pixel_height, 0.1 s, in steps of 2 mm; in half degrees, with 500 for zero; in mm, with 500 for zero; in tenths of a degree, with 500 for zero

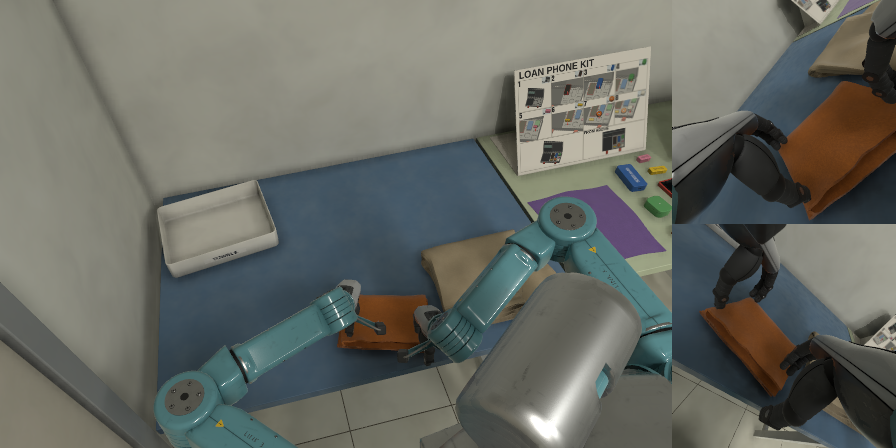R 135 915 468, 0 100 -7, -7 7 100, 61, tips 15 9 124, 21 85 125, 5 85 125. L -16 920 545, 1 100 2, -12 2 -99, 69, tips 15 -5 125, 21 -89 125, 4 -89 125. Base. Camera 1781, -4 75 66, 100 6 0

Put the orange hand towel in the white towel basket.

R424334439504496500499t500499500i500500500m500500500 L349312438501499500501t500500500i500500500m500500500
